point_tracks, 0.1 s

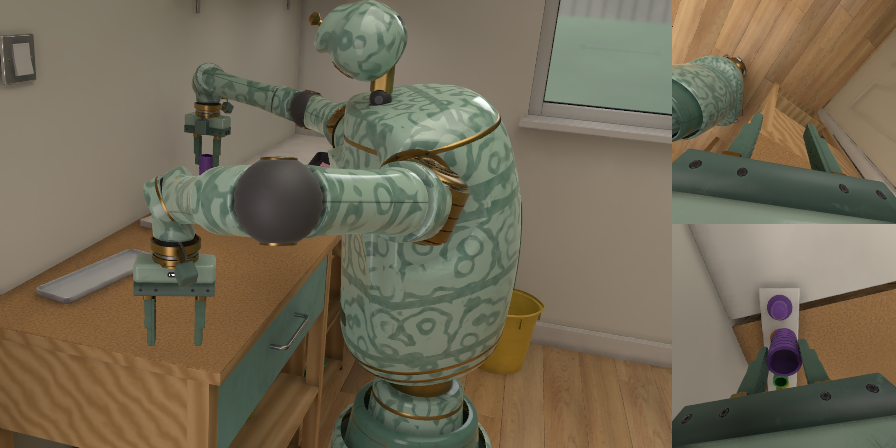R -340 -167 1883, -7 95 31, 96 15 -22, 39. L -235 163 1045, -8 95 31, -99 -3 -16, 56. Base. Camera 1361, 7 -95 -32
0: (206.9, 114.5, 1.847)
1: (195.9, 158.4, 1.890)
2: (216.4, 161.2, 1.877)
10: (174.6, 258.3, 1.007)
11: (147.7, 334.7, 1.039)
12: (200.5, 334.8, 1.051)
base: (0.000, 0.000, 0.000)

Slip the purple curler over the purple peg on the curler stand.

0: (212.0, 115.9, 1.879)
1: (202.1, 159.1, 1.923)
2: (220.5, 161.6, 1.911)
10: (174.5, 258.4, 1.007)
11: (147.5, 334.9, 1.039)
12: (200.4, 334.9, 1.051)
